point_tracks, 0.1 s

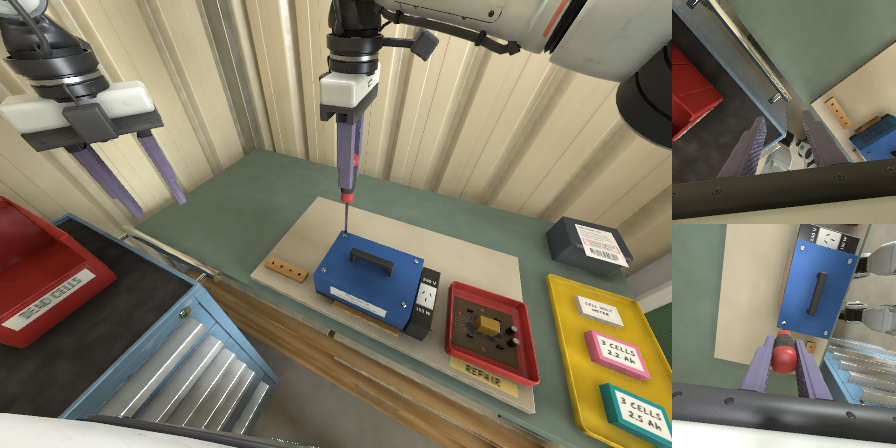R 24 -89 416, 0 71 71, -35 66 -66, 29. L -301 -38 378, 0 70 71, 82 -40 40, 53. Base. Head 8 45. Camera 498, 0 -71 -71
0: (350.9, 105.0, 0.331)
1: (351.8, 168.2, 0.432)
2: (343.5, 181.9, 0.400)
10: (105.1, 129.6, 0.293)
11: (180.8, 193.1, 0.393)
12: (131.1, 208.9, 0.364)
base: (0.000, 0.000, 0.000)
head: (0.138, 0.787)

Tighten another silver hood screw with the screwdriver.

0: (350.7, 104.6, 0.332)
1: (346.8, 171.6, 0.423)
2: (348.7, 177.4, 0.409)
10: (105.3, 129.8, 0.293)
11: (181.0, 193.2, 0.393)
12: (131.3, 209.0, 0.364)
